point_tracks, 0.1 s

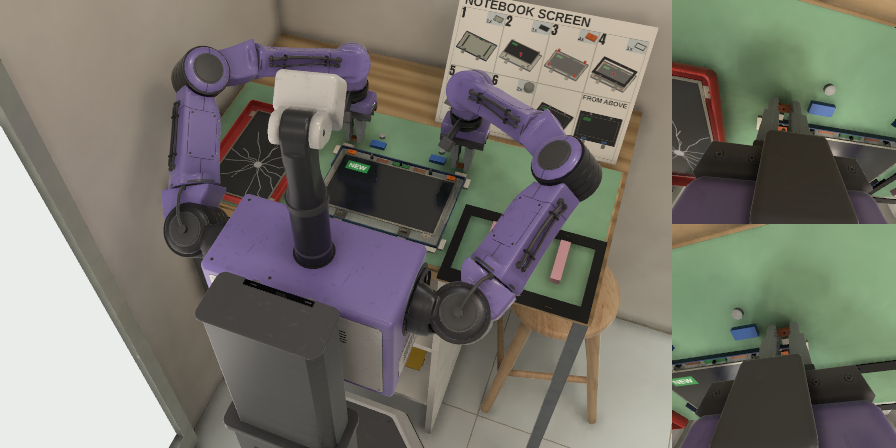R 279 -137 1621, 6 62 78, 92 27 -28, 17. L 44 -207 1693, 6 63 78, 93 26 -28, 17. Base. Camera 1228, -6 -62 -78
0: (465.1, 121.4, 1.527)
1: (452.5, 158.9, 1.626)
2: (468.8, 163.1, 1.616)
10: (352.1, 93.8, 1.600)
11: (361.7, 135.2, 1.688)
12: (346.7, 131.6, 1.698)
base: (0.000, 0.000, 0.000)

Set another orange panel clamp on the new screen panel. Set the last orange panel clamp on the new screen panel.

0: (458.7, 128.9, 1.490)
1: (448.3, 167.4, 1.587)
2: (460.8, 170.6, 1.579)
10: (344.7, 100.9, 1.562)
11: (353.2, 142.5, 1.651)
12: (341.3, 139.5, 1.659)
